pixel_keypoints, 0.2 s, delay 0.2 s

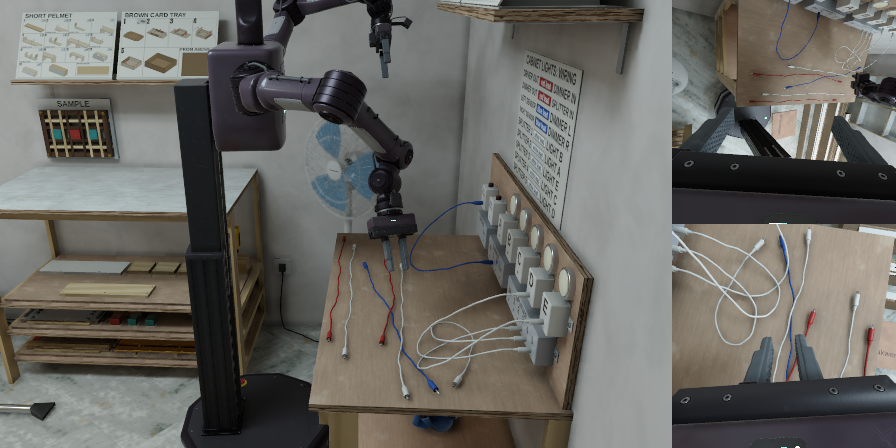R 148 100 1379, 13 97 -19, -97 9 -21, 24. L 161 -505 1856, 10 99 -14, -3 -13 -99, 110. Base. Camera 1622, -1 -93 -37

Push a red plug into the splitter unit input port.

R543537493553612488535612496 L545213500 B500500500
